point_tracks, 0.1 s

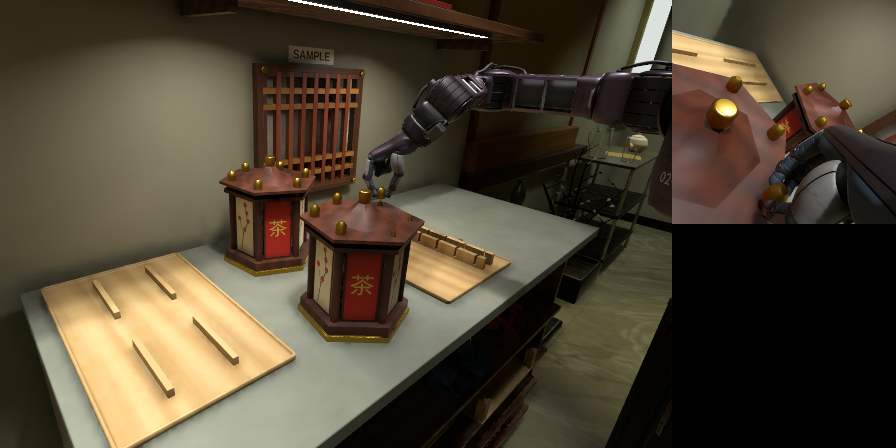R 88 -63 760, -6 93 37, -95 -16 26, 11, tips 13 28 104, 20 52 105, 6 50 105, -9 35 47, -18 34 43. Base. Camera 446, 6 -93 -37
0: (387.3, 127.0, 0.716)
1: (388.6, 191.4, 0.756)
2: (373.1, 189.1, 0.764)
3: (0.013, 0.028, 0.104)
4: (0.020, 0.052, 0.105)
5: (0.006, 0.050, 0.105)
6: (-0.009, 0.035, 0.047)
7: (-0.018, 0.034, 0.043)
base: (0.000, 0.000, 0.000)

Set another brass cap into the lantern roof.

0: (387.7, 128.4, 0.718)
1: (386.2, 192.2, 0.760)
2: (376.1, 190.7, 0.765)
3: (0.014, 0.038, 0.101)
4: (0.019, 0.047, 0.104)
5: (0.005, 0.045, 0.103)
